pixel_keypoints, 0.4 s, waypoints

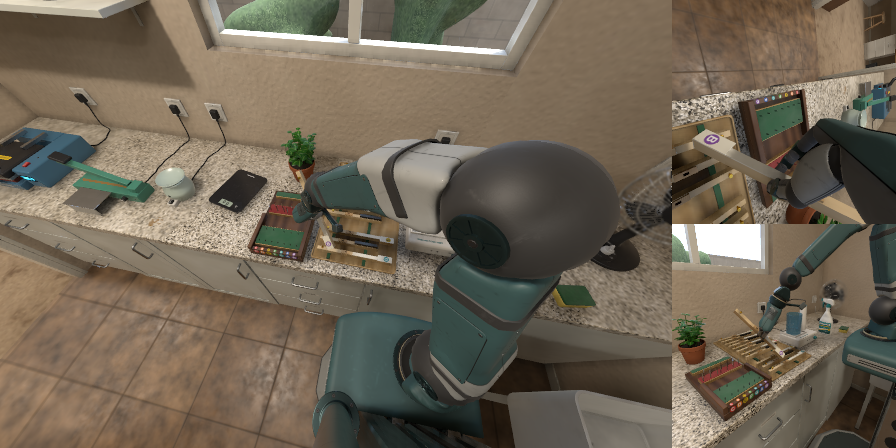R -60 -28 708, 34 1 94, -91 25 32, 1, tips 15 35 124, 16 58 125, 6 45 63. Base. Head 10 56. Camera 757, 0 -56 -83

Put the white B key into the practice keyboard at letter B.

R451494435465493459461493451t501510497i502490496m500500500
